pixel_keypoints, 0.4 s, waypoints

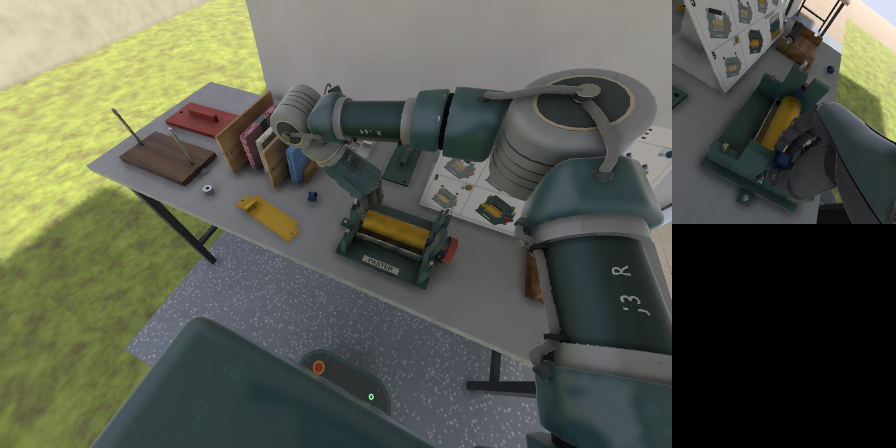R 57 -66 536, 7 41 91, 92 33 -22, 19, tips 15 29 125, 21 63 126, 4 63 126, -13 58 122, -27 59 110. Base. Head 25 57. Camera 547, 0 -55 -84

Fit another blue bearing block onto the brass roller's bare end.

R524426575516468558528475562t500502499i500498499m500499499r500500500l500500500 B500500500
